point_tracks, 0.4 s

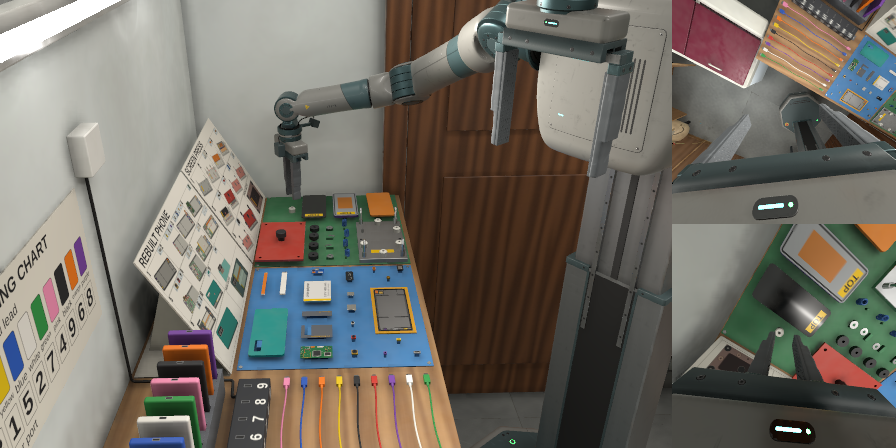R -125 -92 1876, 2 89 45, 48 38 -79, 33. L 256 -92 781, 2 89 46, -62 -35 70, 128. Base. Camera 843, -2 -89 -46
0: (290.2, 153.0, 1.822)
1: (288.6, 188.6, 1.896)
2: (296.2, 194.8, 1.855)
10: (559.5, 48.0, 0.726)
11: (497.2, 132.5, 0.834)
12: (600.5, 165.3, 0.729)
base: (0.000, 0.000, 0.000)

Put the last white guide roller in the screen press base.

0: (288.7, 159.7, 1.837)
1: (286.8, 194.4, 1.913)
2: (294.3, 201.0, 1.872)
10: (560.7, 47.9, 0.726)
11: (498.0, 132.3, 0.833)
12: (601.5, 165.3, 0.729)
